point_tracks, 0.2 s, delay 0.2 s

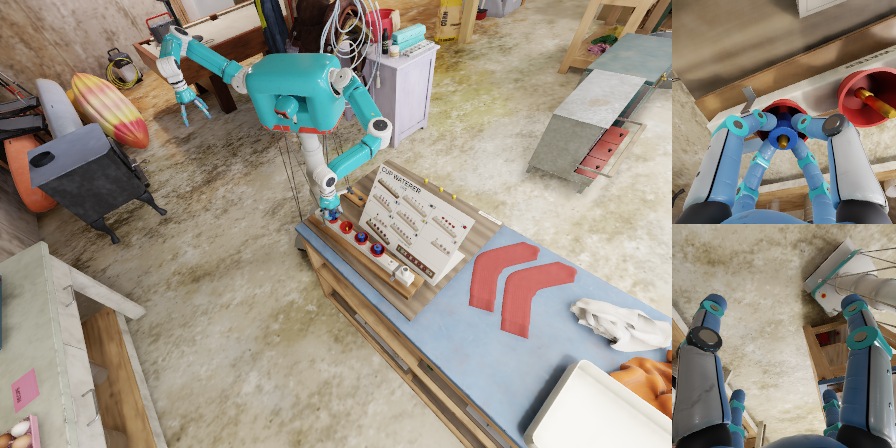R -648 -505 1300, 15 62 77, 93 18 -32, 126, tips 0 -73 123, 72 0 123, 0 72 123, -72 0 123. L -17 -42 1191, 11 60 79, 91 25 -32, 24, tips 0 19 123, 19 0 123, 0 -18 124, -18 0 124. Base. Camera 1849, -14 -61 -78
0: (180.9, 88.7, 1.208)
1: (183.7, 113.5, 1.324)
2: (207.8, 115.2, 1.277)
3: (0.000, -0.073, 0.123)
4: (0.072, 0.000, 0.123)
5: (0.000, 0.072, 0.123)
6: (-0.072, 0.000, 0.123)
10: (327.4, 193.7, 1.096)
11: (335.8, 214.3, 1.184)
12: (326.4, 211.8, 1.198)
13: (0.000, 0.019, 0.123)
14: (0.019, 0.000, 0.123)
15: (0.000, -0.018, 0.124)
16: (-0.018, 0.000, 0.124)
base: (0.000, 0.000, 0.000)

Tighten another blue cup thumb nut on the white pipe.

0: (180.9, 88.6, 1.208)
1: (183.7, 113.5, 1.324)
2: (207.9, 115.2, 1.277)
10: (326.8, 194.0, 1.096)
11: (332.0, 215.1, 1.184)
12: (330.5, 210.9, 1.199)
13: (0.000, 0.003, 0.115)
14: (-0.004, 0.000, 0.110)
15: (0.000, 0.004, 0.110)
16: (0.006, 0.000, 0.109)
base: (0.000, 0.000, 0.001)
